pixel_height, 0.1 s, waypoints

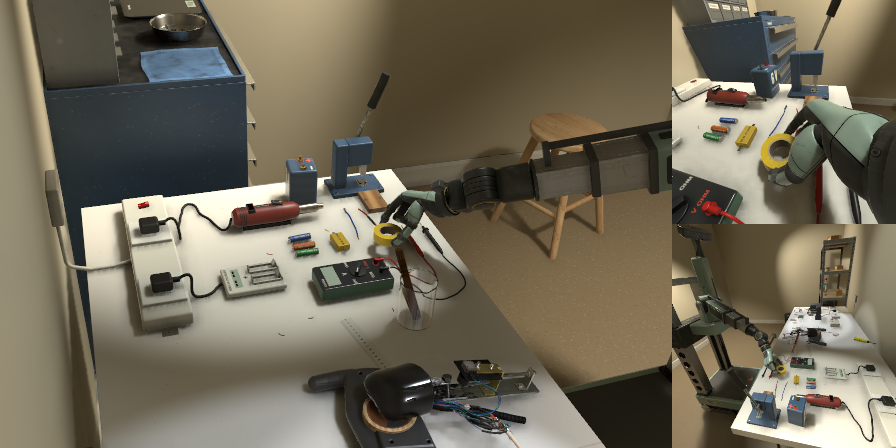R 156 898 1332, -59 79 -19, -31 0 95, 37, tips 15 11 124, 15 82 125, 6 44 63, -10 42 56. Camera 941, 2 55 83, 100 -5 0

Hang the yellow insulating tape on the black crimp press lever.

R396208081500500500486t501523497i502478497m500500500r500499500
